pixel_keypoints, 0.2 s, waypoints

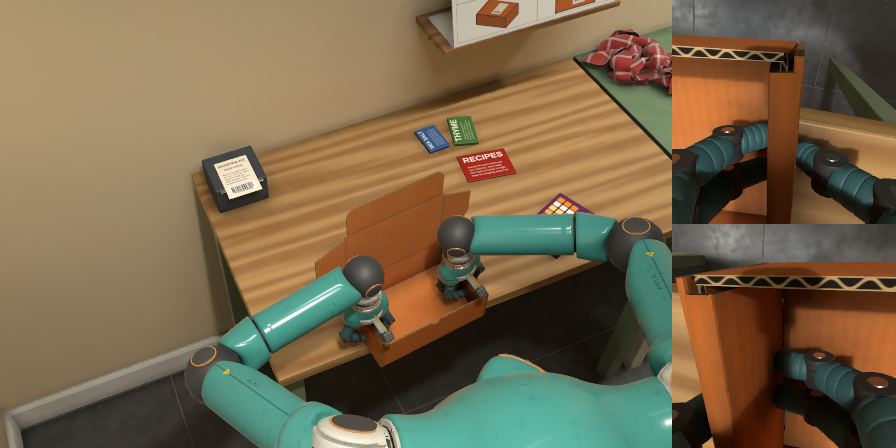R 255 131 1627, 16 47 87, -83 55 -14, 3, tips 0 -20 148, 12 1 142, -12 -1 141. L 61 214 1555, 6 53 84, -87 44 -22, 10, tips 0 14 144, 12 -14 145, -12 -14 144. Base. Camera 1364, -2 -64 -77

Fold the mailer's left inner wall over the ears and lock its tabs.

R621558501626591501619597501t500528487i500488494m500487493 L528622502525666502533660501t500484493i500514494m500511496 B500500500
